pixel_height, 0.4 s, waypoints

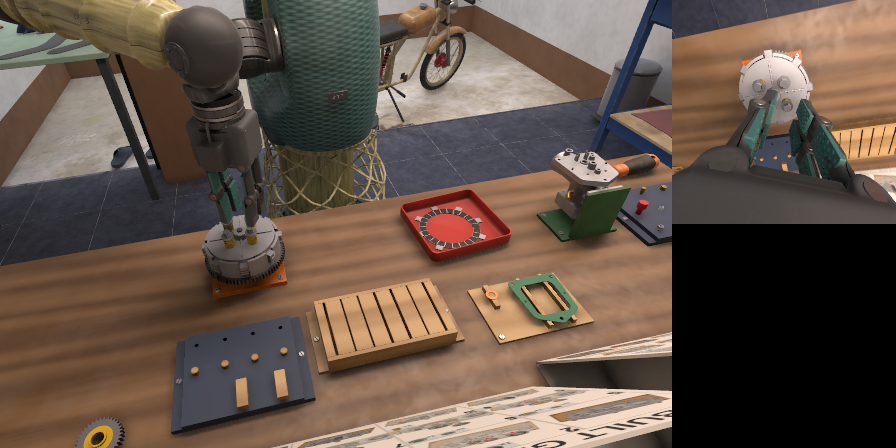R -157 387 501, 0 100 1, 97 0 -23, 28. Base. Camera 529, -3 65 76, 100 4 0

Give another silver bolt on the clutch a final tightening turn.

R244209136500487500500 B500500500
